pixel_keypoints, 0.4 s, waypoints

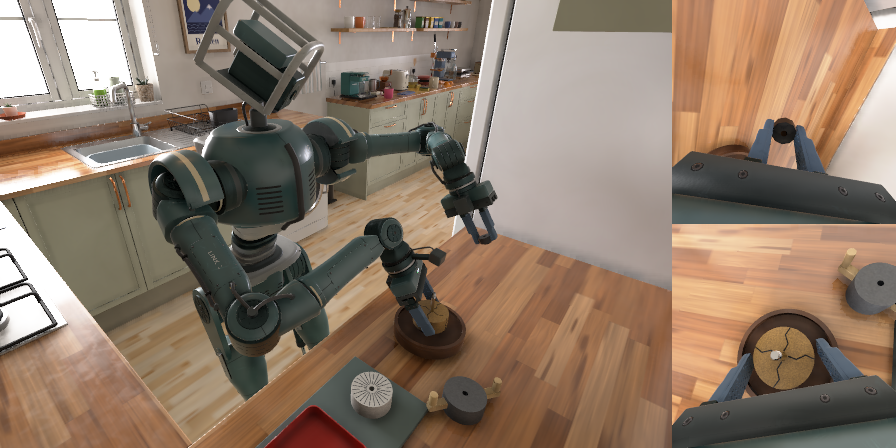R 200 191 795, 51 83 24, -32 44 -84, 86. L 350 29 880, 44 89 11, 69 -26 -68, 29. Base. Camera 596, 0 -88 -47

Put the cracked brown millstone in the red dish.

R567567500594619480591649523 L627447499651515511643518489 B500500500
